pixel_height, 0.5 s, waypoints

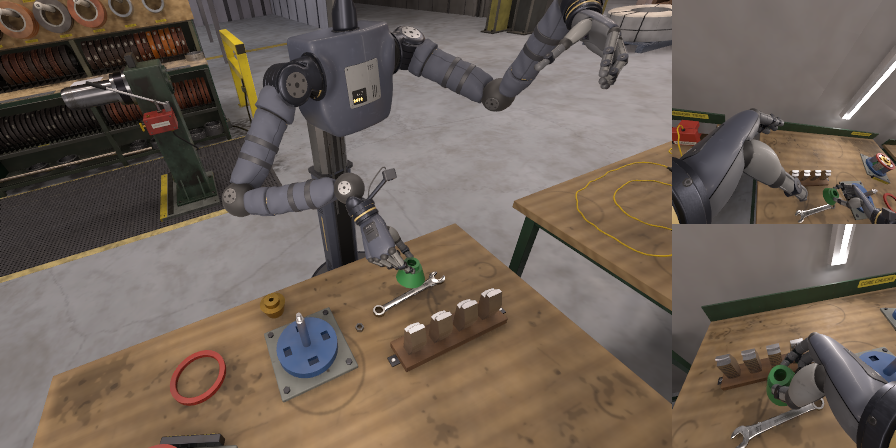R 115 555 526, 65 76 -7, -11 1 -99, 17, tips 14 25 124, 14 69 125, 7 45 63, -10 43 56, -22 42 51. L 432 207 671, -66 59 -46, -55 2 83, 96, tips 15 12 123, 21 -106 124, 4 -106 125, -13 -107 122, -28 -104 102. Camera 722, -6 63 78, 99 10 0

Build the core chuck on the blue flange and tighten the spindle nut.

R333271227499500500485t505534487i506467486m500500500r500500500l500500500 L570068516500500500500
